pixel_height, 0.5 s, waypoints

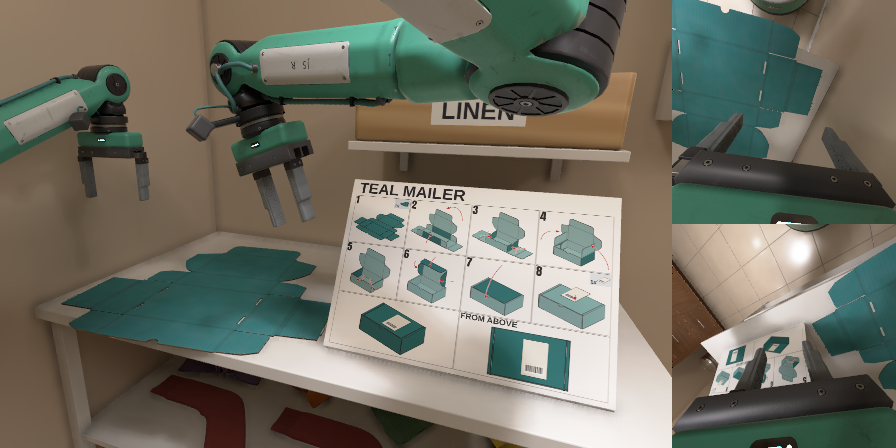R -62 138 558, 30 95 -9, -75 30 59, 50. L -443 157 804, 0 100 0, -98 0 18, 110. Base. Camera 377, 0 26 97, 100 -2 0

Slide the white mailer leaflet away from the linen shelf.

R295235190498558459500 L116192221 B500500500
